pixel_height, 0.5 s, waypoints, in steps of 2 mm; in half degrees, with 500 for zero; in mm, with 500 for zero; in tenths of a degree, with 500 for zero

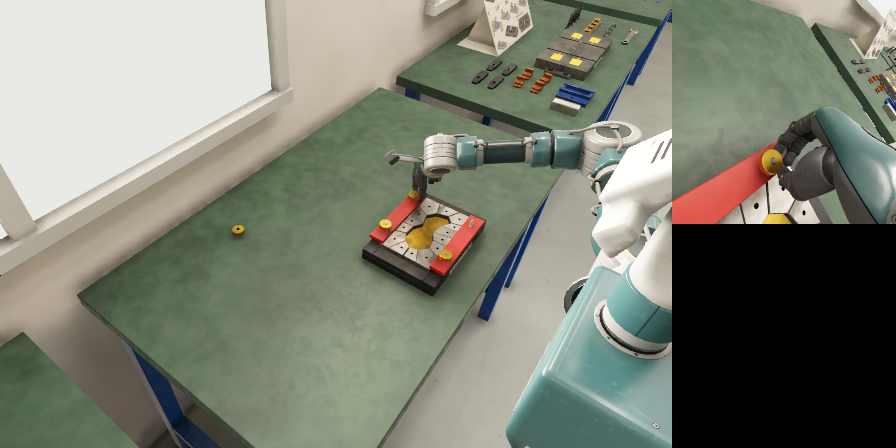R 233 782 940, 1 100 0, 7 0 100, 5, tips 7 38 121, 23 61 125, 6 54 122, -10 43 56, -22 42 51. Base. Camera 1696, 2 69 72, 100 -2 0

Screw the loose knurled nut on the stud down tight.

R414192459501559500530t505483503i501512500m501517503r500498507l501497508 B500500503
